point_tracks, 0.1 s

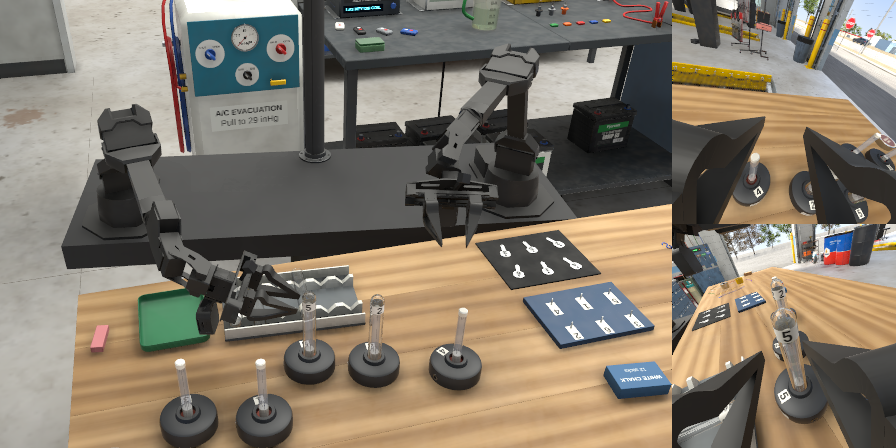R -75 132 1125, 93 35 13, -7 51 -86, 37. L 187 27 1075, -5 82 -57, -100 -4 3, 38. Camera 1713, 1 -84 -55
0: (221.3, 278.0, 1.109)
1: (292.0, 292.0, 1.150)
2: (287.7, 313.2, 1.101)
10: (449.1, 180.5, 1.143)
11: (434.4, 239.1, 1.076)
12: (470.8, 240.5, 1.074)

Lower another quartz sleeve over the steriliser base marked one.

0: (214.5, 266.6, 1.113)
1: (281.6, 287.5, 1.162)
2: (278.8, 305.3, 1.110)
10: (449.1, 180.6, 1.143)
11: (434.3, 239.2, 1.076)
12: (470.7, 240.6, 1.074)
